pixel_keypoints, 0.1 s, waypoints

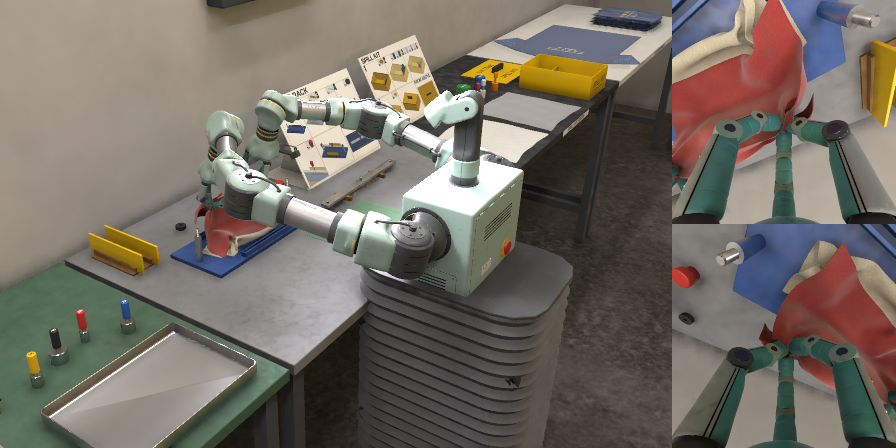R -226 -126 2085, -25 76 60, -56 39 -73, 3, tips 0 -2 145, 11 9 142, -10 9 144. L -333 -53 1948, -25 76 60, -56 39 -73, 3, tips 0 7 144, 10 -6 143, -8 -5 143. Base. Camera 1822, 0 -88 -48

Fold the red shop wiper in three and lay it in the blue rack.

R426387506421436507414442504t500520486i484488488m523484482 L379421506368478504376472507t500483489i478513484m520511486 B500501500
